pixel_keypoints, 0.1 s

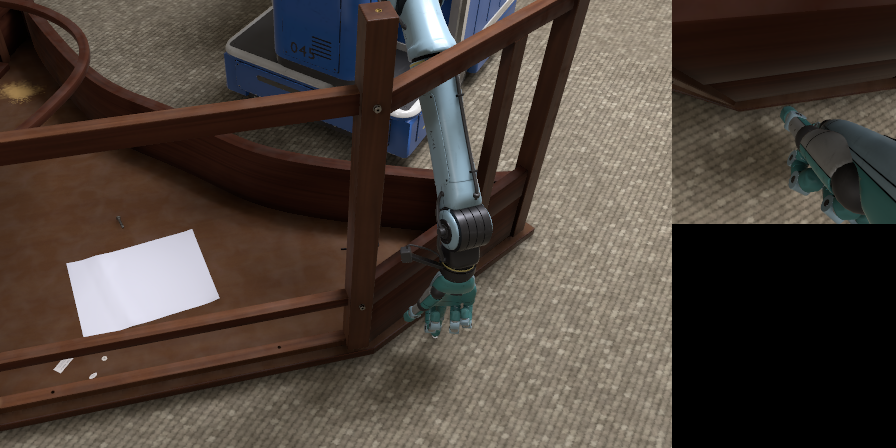R 188 236 1428, -7 100 -3, 1 3 100, 0, tips 66 124 88, 24 50 75, 5 182 121, -12 45 70, -28 44 65. Camera 1287, 2 -69 -72

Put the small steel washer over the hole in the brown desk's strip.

R601592502596688503595686503t500500500i500500500m500501500r500500500l500499501
